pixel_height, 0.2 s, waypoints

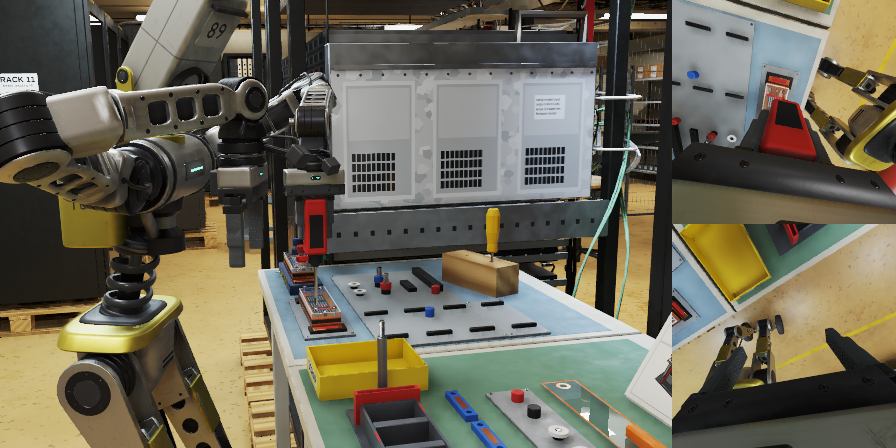R -130 194 913, 0 100 0, -9 0 -100, 110. L -45 232 1234, -1 100 0, -98 -1 -19, 42. Base. Camera 424, 0 17 98, 100 2 0

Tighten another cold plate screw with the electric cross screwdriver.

R246248230 L314235185500500500490 B500500500
